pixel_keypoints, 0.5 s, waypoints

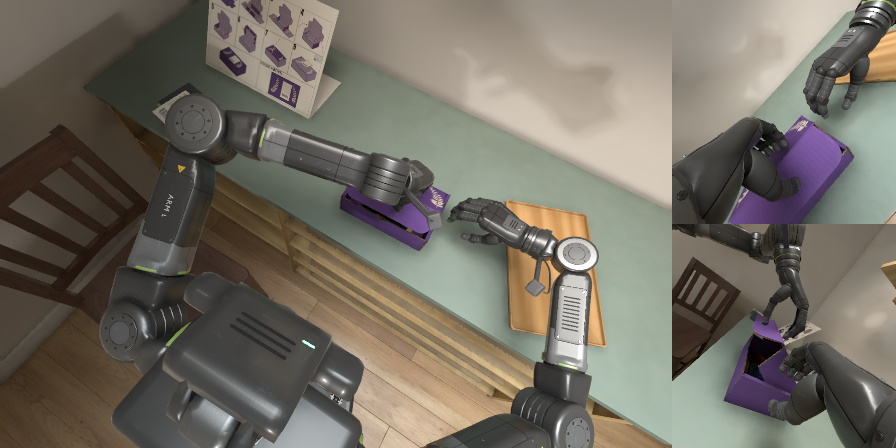R 291 7 757, -48 5 87, -62 -73 -30, 43, tips 15 17 125, 21 76 125, 4 75 126, -12 76 122, -27 78 110. L 163 -55 724, -1 37 93, -74 62 -26, 48, tips 15 -16 125, 21 -78 125, 4 -79 125, -13 -79 122, -27 -81 109. Base. Camera 1602, 5 -40 -91

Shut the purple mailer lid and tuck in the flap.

R652506559616521550603499554t500500500m500500500r500500500l500500500 L585420501560478499582447502t500501499i500500500m500500500r500500500l500500500 B500500500
